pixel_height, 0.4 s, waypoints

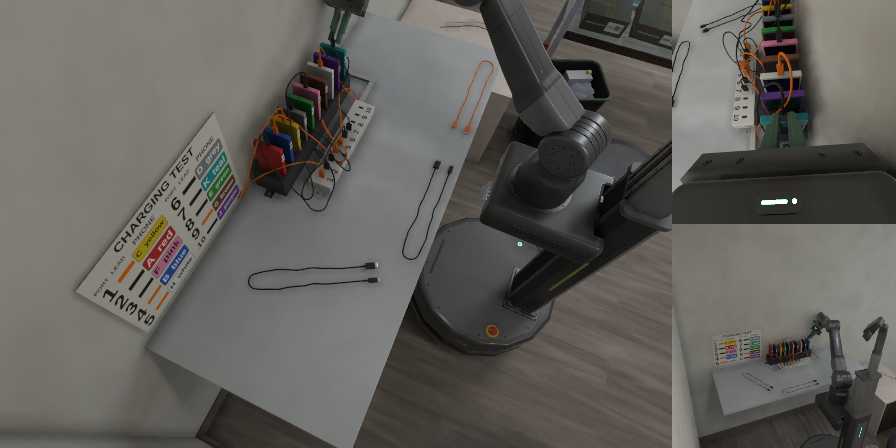R -1 800 991, -31 70 -64, -91 -2 42, 11. Base. Camera 991, 0 89 46, 100 0 0

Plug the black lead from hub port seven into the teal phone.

R334038187501500499489 B500500500
